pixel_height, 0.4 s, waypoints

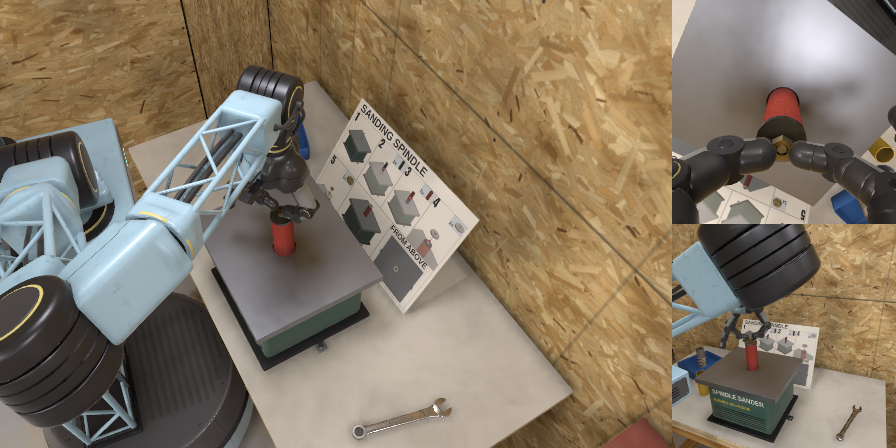R -86 858 646, 0 100 0, -87 0 49, 9, tips 0 -19 158, 30 95 176, 0 14 160, -30 94 176. Camera 1183, 2 81 58, 100 -2 0

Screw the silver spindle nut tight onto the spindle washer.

R280208325500584500491t500506497i500500500m500491496r500501500
